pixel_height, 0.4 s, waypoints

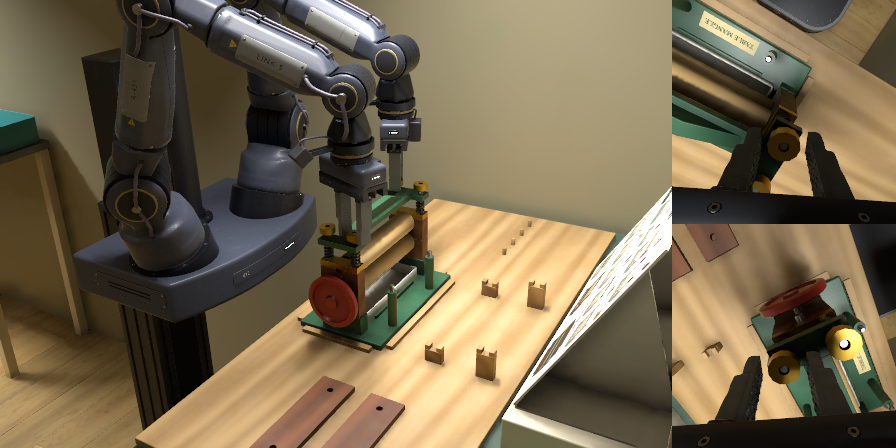R 7 485 1020, 0 100 -1, -59 0 80, 36. L 89 486 1241, 0 100 -1, 15 1 99, 36. Base. Camera 691, -2 42 91, 100 5 0

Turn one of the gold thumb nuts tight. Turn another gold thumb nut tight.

R353231206500397500500 L395179204500397500500
